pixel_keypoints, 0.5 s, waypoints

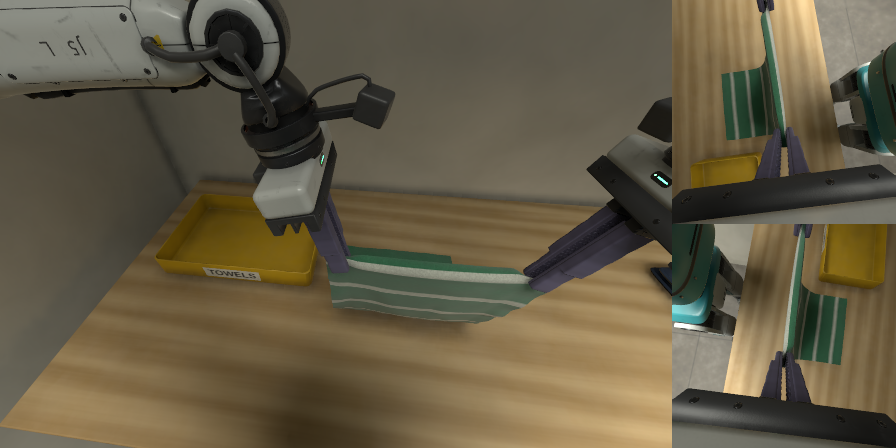R 263 68 336, -27 66 70, 11 -70 70, 7. L 5 47 358, 27 70 66, -11 70 -70, 10. Base. Head 6 45. Camera 1370, 0 -71 -70

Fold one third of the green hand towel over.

R782562569697652547686619554 L470521563497617554499594541 B500500500
